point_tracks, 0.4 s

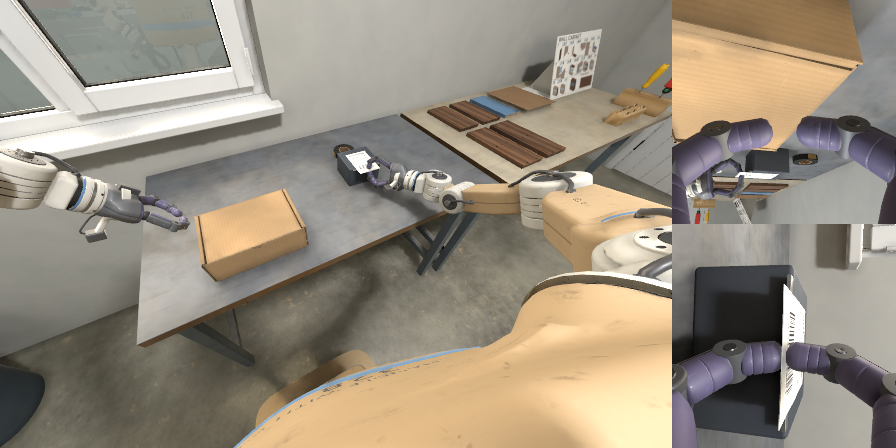R 104 -186 757, -77 -35 54, -8 -77 -63, 0, tips 0 -7 129, 0 8 131. L -349 -14 516, 40 20 90, -73 -52 44, 13, tips 0 15 130, 0 -14 131. Base. Head -27 50. Camera 535, 0 -64 -77
0: (398.4, 176.5, 0.693)
1: (365.8, 170.6, 0.763)
2: (365.8, 165.1, 0.751)
3: (0.000, -0.007, 0.129)
4: (0.000, 0.008, 0.131)
10: (117.7, 201.8, 0.408)
11: (180.5, 213.2, 0.523)
12: (186.7, 220.5, 0.509)
13: (0.000, 0.015, 0.130)
14: (0.000, -0.014, 0.131)
base: (0.000, 0.000, 0.000)
head: (-0.469, 0.872)

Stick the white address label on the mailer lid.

0: (399.4, 167.6, 0.673)
1: (366.2, 166.0, 0.750)
2: (365.8, 160.2, 0.740)
3: (0.000, -0.003, 0.126)
4: (0.000, -0.002, 0.124)
10: (118.0, 201.6, 0.409)
11: (180.7, 213.1, 0.523)
12: (186.9, 220.4, 0.509)
13: (0.000, 0.016, 0.130)
14: (0.000, -0.014, 0.130)
